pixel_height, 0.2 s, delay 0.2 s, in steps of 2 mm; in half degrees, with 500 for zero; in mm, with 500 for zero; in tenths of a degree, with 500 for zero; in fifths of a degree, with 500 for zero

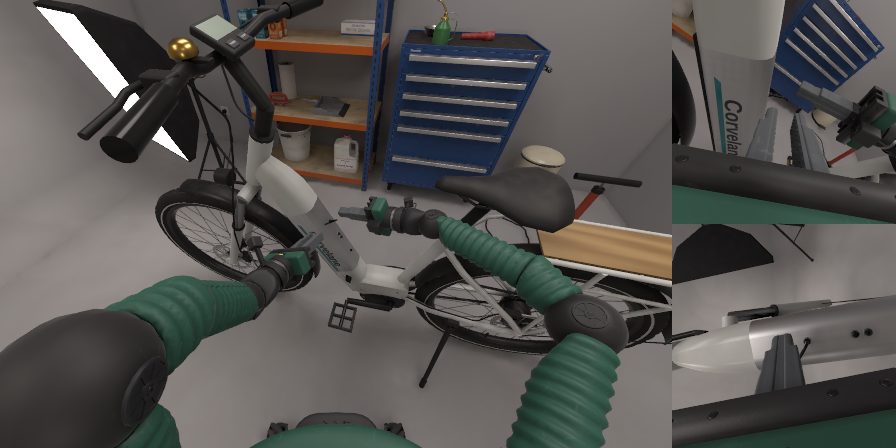R 22 515 581, -81 29 50, 37 93 6, 0. L -58 511 472, 43 27 86, 85 -44 -29, 18. Base. Head 0 44. Camera 1235, 0 70 72, 100 0 0

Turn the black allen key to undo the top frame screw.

R340211359499499499500 L313237362 B500500500 E499500
